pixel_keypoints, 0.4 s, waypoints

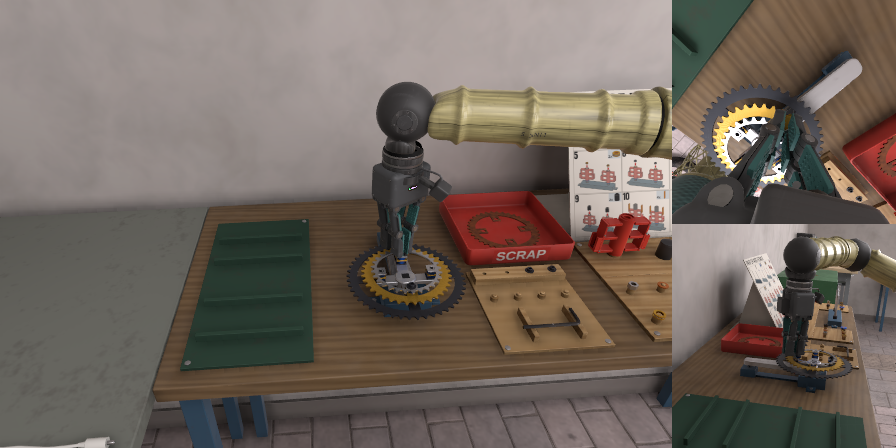R 105 29 805, 1 84 55, 82 -32 47, 8. Camera 558, -2 -84 -55

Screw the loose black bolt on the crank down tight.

R570432504560522514571525492
